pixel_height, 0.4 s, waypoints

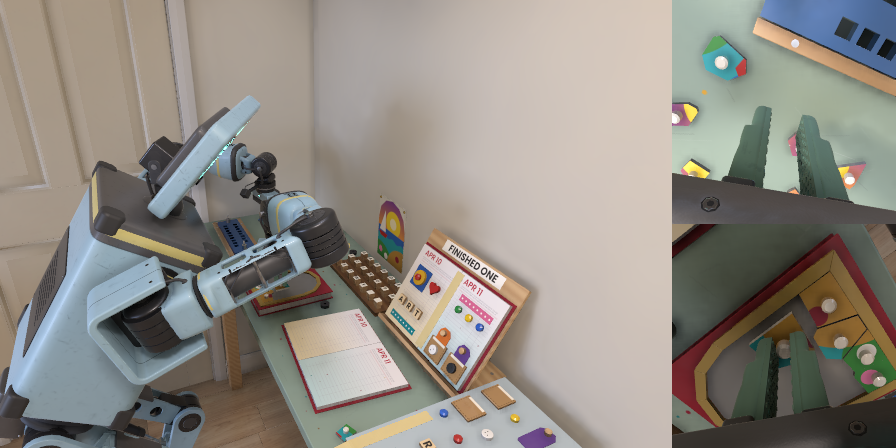R -145 693 1111, 0 100 0, -100 0 0, 11. L -228 686 1468, 0 100 0, -57 0 82, 21. Base. Camera 769, 0 42 91, 100 -1 0

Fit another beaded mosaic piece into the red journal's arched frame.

R279282067500502500497 L267222083 B500500500
